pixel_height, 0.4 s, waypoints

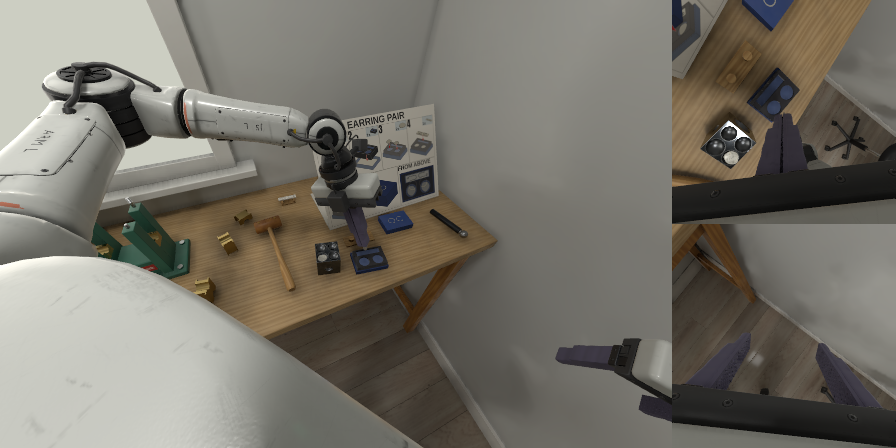R 423 423 61, 21 94 26, 78 0 -63, 94. L 63 411 332, 31 94 -12, 85 -33 -41, 0. Base. Head 30 47. Camera 524, 0 73 68, 100 0 0

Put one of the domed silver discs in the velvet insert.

R605378101500500500500 L377250102498450491501 B500500500 E499500
